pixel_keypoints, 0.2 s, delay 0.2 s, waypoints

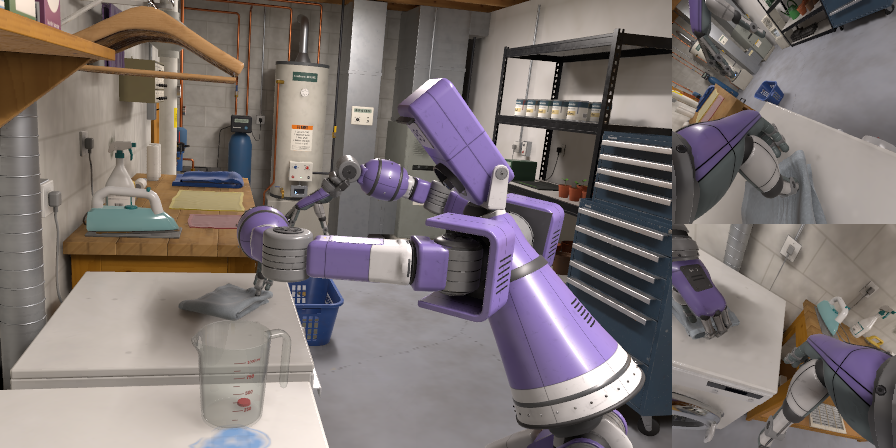R -84 27 1647, -7 97 21, -99 -9 6, 96, tips 15 -12 123, 21 103 125, 3 107 125, -13 107 122. L -192 168 1473, -25 94 22, -21 17 -96, 40, tips 15 -19 125, 21 -75 125, 4 -74 125, -12 -75 122. Camera 529, 7 -97 -21

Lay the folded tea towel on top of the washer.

R473452500490515500451510500t500500500i500503499m500500500r500499500 L437519500424588504430580499t500500500i500500500m501499500r500500500
